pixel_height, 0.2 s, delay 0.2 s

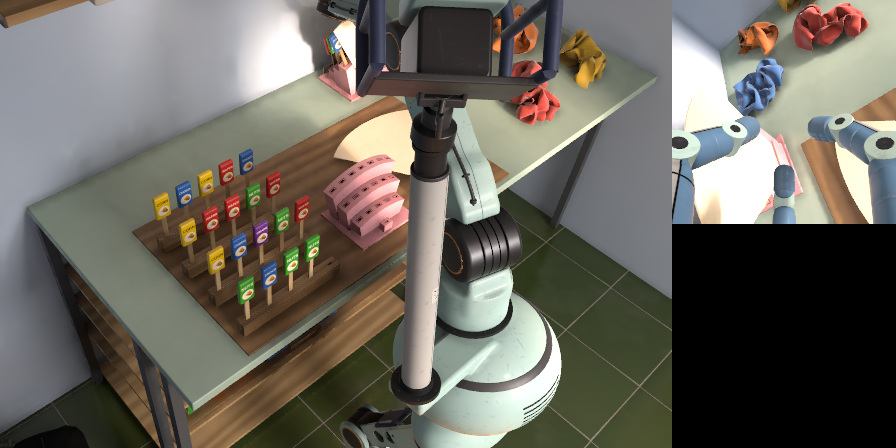R 198 912 1550, 60 55 58, -11 77 -63, 43, tips 0 -30 147, 26 15 147, -25 15 146. Base. Camera 1242, 4 73 69, 100 -6 0

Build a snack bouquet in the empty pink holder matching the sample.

R400048295503529518501t500500500i500500500m500500500
